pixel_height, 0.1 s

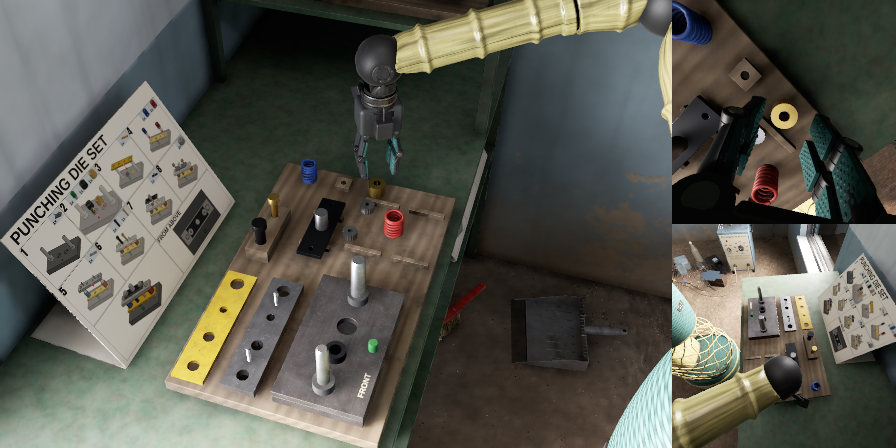R 68 976 1100, 0 100 0, 98 0 20, 48. Camera 1080, -1 72 69, 100 1 0

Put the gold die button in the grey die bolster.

R376167089501500500500
